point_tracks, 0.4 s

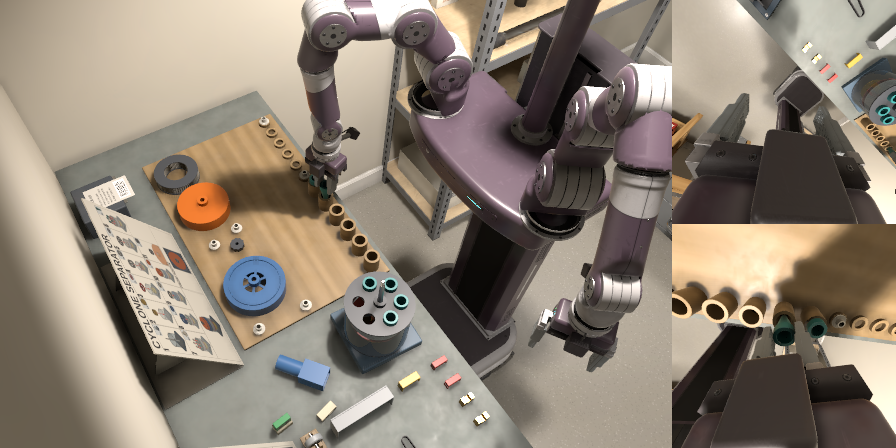R -27 -102 1536, -2 57 82, -79 -52 34, 30. L 402 223 1057, -1 57 82, -90 -36 24, 94. Base. Camera 1313, 1 -57 -82
0: (325.1, 152.5, 1.438)
1: (332.3, 188.4, 1.528)
2: (317.0, 178.6, 1.545)
10: (586.4, 319.3, 0.958)
11: (530.7, 335.9, 1.071)
12: (594.5, 362.6, 1.043)
base: (0.000, 0.000, 0.000)

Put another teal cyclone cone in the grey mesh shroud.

0: (329.1, 154.0, 1.369)
1: (335.6, 189.6, 1.462)
2: (321.2, 183.0, 1.473)
10: (586.8, 319.0, 0.958)
11: (531.0, 335.7, 1.071)
12: (594.8, 362.4, 1.043)
